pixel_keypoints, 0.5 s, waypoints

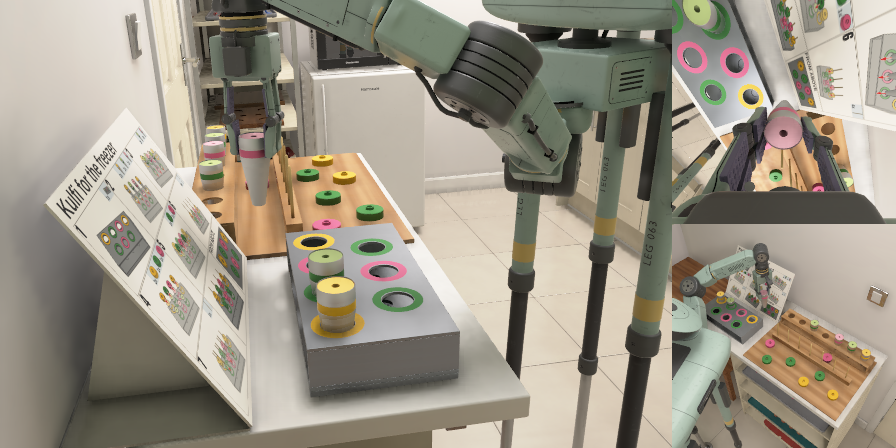R -118 -118 895, 4 93 37, -98 -4 20, 42. Base. Camera 1296, -4 -93 -37

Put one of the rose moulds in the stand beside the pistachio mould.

R472297402499435407457433407 B500500500
